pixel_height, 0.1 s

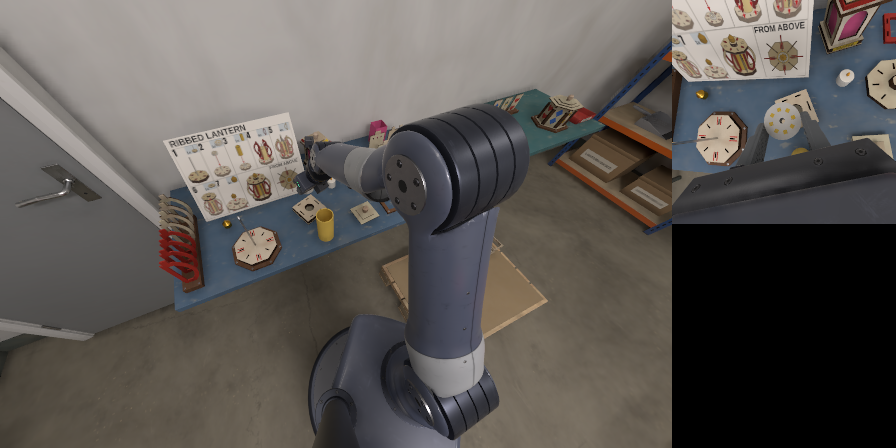R -91 530 498, -33 85 40, 77 0 64, 48. Base. Camera 716, 0 83 56, 100 0 0

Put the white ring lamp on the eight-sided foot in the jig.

R287191202500494501490 B500500500
